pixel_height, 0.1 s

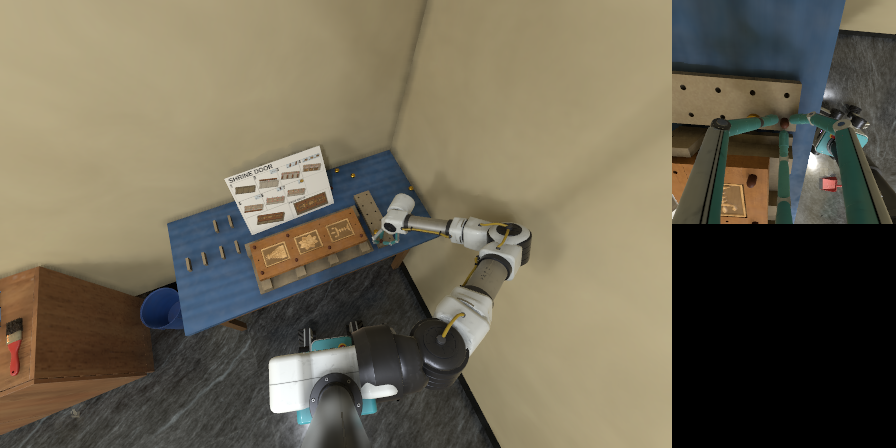R 199 1194 487, -11 99 -4, -6 -5 -100, 20, tips 0 -17 199, 14 8 199, -14 8 199. Base. Camera 1235, 0 90 43, 100 0 0

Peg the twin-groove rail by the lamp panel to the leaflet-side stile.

R381239041500500500495t500503500i497498500m503499500 B500500500
